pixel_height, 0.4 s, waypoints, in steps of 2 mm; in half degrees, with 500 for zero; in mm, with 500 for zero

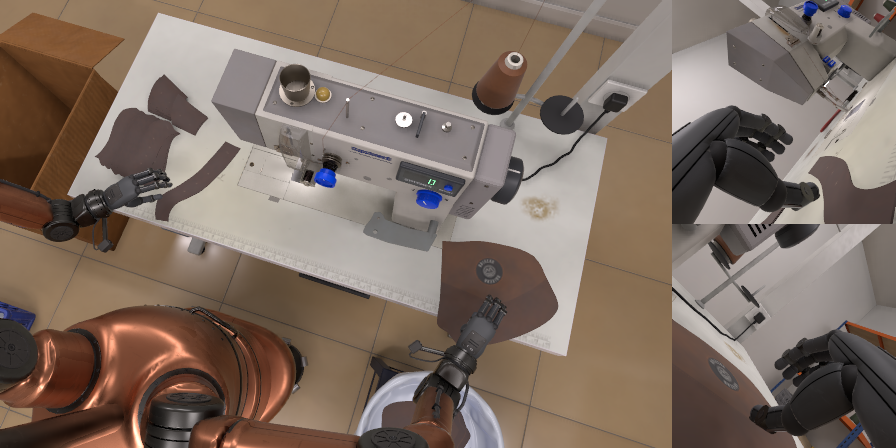R 302 989 83, 45 68 58, 42 -73 54, 41, tips 13 12 104, 18 66 105, 3 65 105, -10 66 102. L -403 987 348, 67 66 34, -59 75 -30, 44, tips 13 -11 105, 18 -68 106, 3 -67 105, -10 -68 102. Camera 1801, -1 97 26, 100 1 0

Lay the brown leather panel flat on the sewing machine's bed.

R464349401505494496499t500500500i500500500m500500500r500501500 L161189407i500500500r500500500
